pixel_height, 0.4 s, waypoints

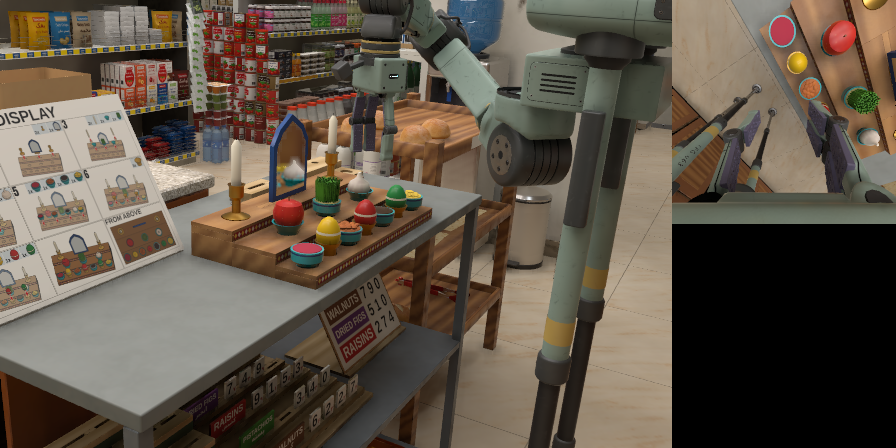R 78 259 1212, 0 100 -1, -50 1 87, 60. Base. Camera 475, 2 31 95, 100 -5 0

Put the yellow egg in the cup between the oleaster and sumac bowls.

done
